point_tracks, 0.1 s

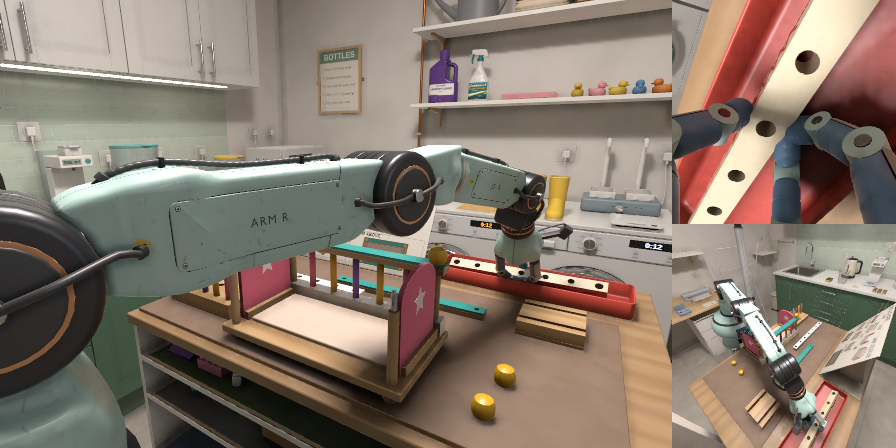R 408 119 859, 32 72 61, -49 68 -55, 13, tips 0 -31 146, 6 5 144, -4 5 145. Base. Camera 354, -1 -97 -24
0: (517.2, 238.8, 0.786)
1: (520.4, 271.0, 0.868)
2: (517.0, 282.3, 0.850)
3: (0.000, -0.031, 0.146)
4: (0.006, 0.005, 0.144)
5: (-0.004, 0.005, 0.145)
base: (0.000, 0.000, 0.000)

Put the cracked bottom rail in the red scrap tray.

0: (517.4, 238.5, 0.785)
1: (520.2, 271.8, 0.866)
2: (517.5, 280.6, 0.852)
3: (0.000, -0.032, 0.146)
4: (0.007, 0.005, 0.144)
5: (-0.005, 0.005, 0.145)
